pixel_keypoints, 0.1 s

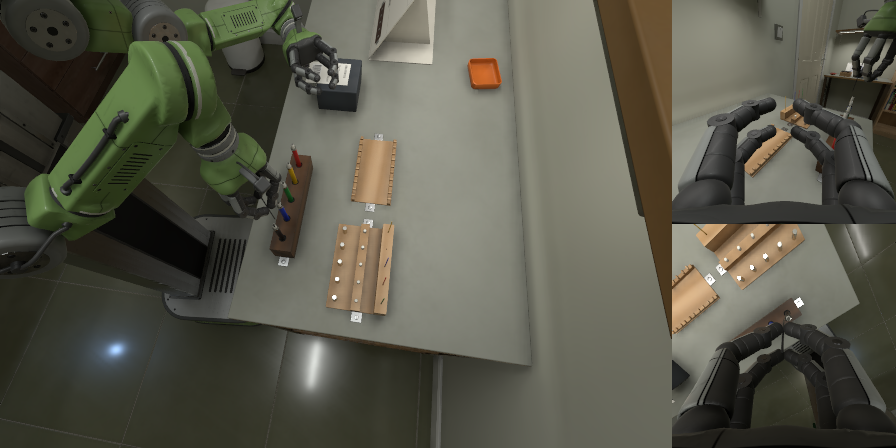R -135 -41 563, 16 44 88, -66 71 -24, 0, tips 18 -8 146, 18 8 146, -18 7 147, -18 -7 147. L -27 -317 694, 44 82 -35, -90 43 -13, 18, tips 18 17 147, 18 -17 147, -18 -17 147, -18 17 146. Base. Camera 716, -5 -37 -93

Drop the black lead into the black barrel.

R388402507423459506415470506t500501500i500498500m500497499r500503499 L465234500480288501493281500t500500500i500500500m500500500r500500500 B500500500
